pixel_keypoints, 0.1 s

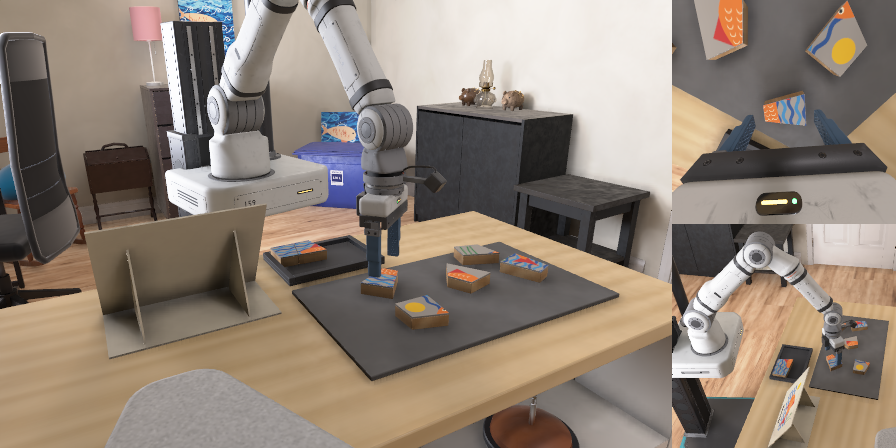R 83 60 849, 3 95 32, -42 30 -86, 85. Base. Camera 1179, -3 -95 -33

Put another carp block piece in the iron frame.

R547468506556551505536586506
